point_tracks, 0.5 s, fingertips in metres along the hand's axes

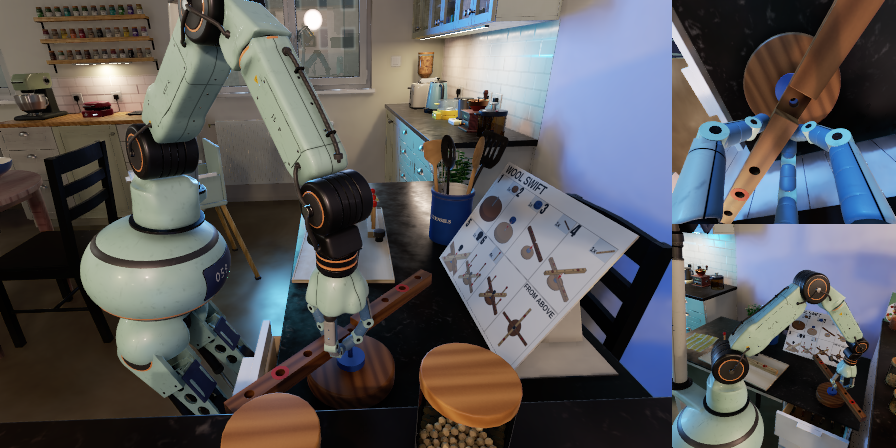R 4 192 618, 2 88 47, 69 33 -64, 18, tips 0 -26 146, 6 10 142, -6 11 142. Base. Camera 527, -3 -92 -40
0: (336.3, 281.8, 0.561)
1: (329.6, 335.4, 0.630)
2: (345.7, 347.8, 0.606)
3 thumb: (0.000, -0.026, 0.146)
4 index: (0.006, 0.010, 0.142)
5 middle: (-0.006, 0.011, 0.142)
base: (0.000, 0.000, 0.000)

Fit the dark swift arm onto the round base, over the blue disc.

0: (335.9, 293.6, 0.570)
1: (332.4, 347.5, 0.634)
2: (342.0, 355.2, 0.619)
3 thumb: (0.000, 0.011, 0.123)
4 index: (0.002, -0.017, 0.130)
5 middle: (-0.003, -0.016, 0.131)
